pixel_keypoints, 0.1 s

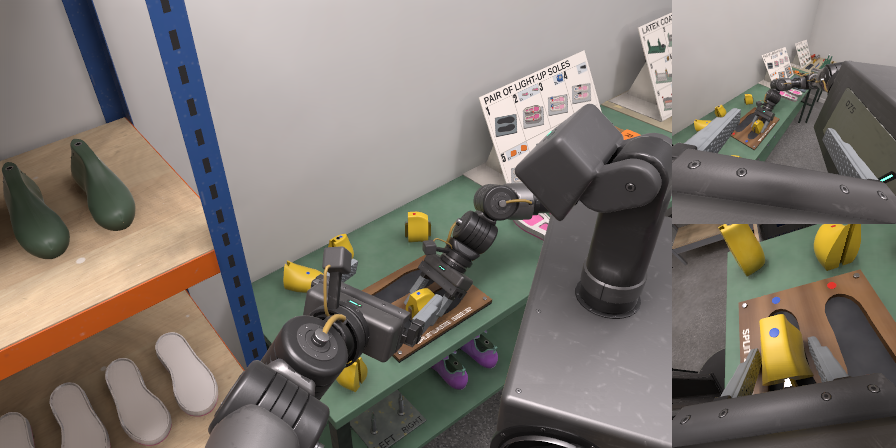R 186 190 1324, -54 83 15, -55 -48 68, 63. L 70 80 764, 50 -28 82, 85 34 -40, 110. Base. Camera 1019, -8 -78 -62

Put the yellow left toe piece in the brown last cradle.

R614557497595641497571608497 B500500500
